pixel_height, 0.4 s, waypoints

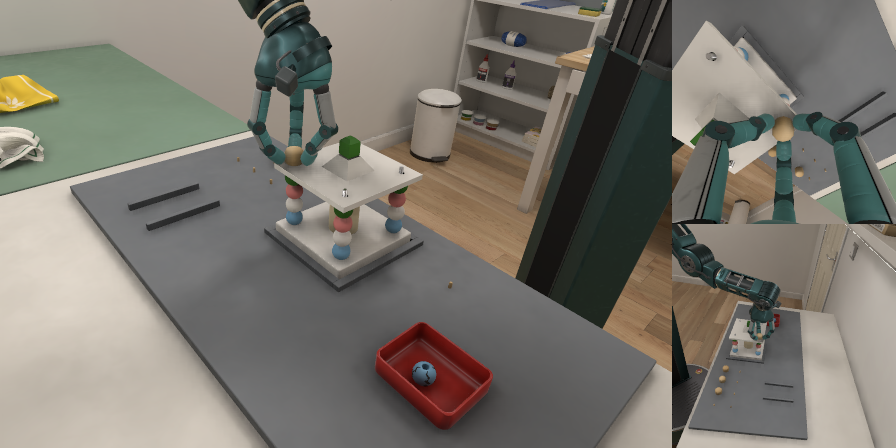R -44 273 583, -1 100 0, -86 0 51, 25, tips 0 -22 153, 18 10 153, -18 10 153. Base. Camera 429, 3 56 83, 100 -5 0

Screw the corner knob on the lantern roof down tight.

R293149155500523500481t500510496i488492494m513492493 B500500500
